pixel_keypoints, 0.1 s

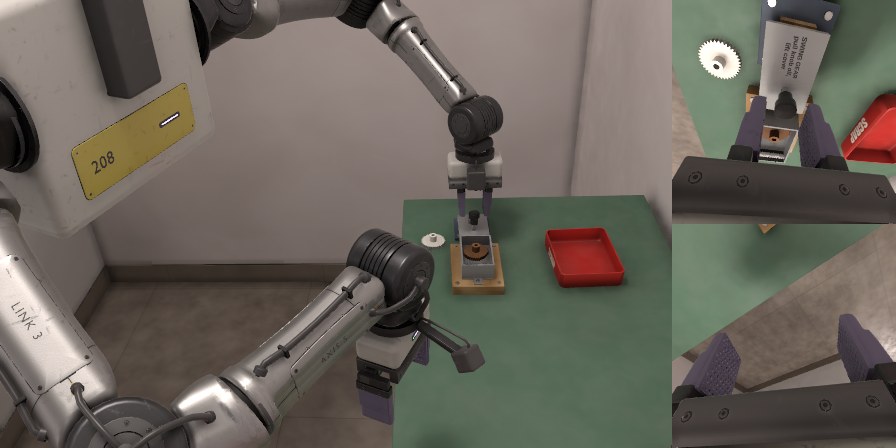R 74 192 852, 9 83 55, -48 52 -70, 94. L 260 -34 1310, 8 87 49, 99 -2 -13, 34. Camera 808, -9 -83 -55

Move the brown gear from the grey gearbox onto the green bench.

R555620500578686500539781500 L638382480651470482621471482
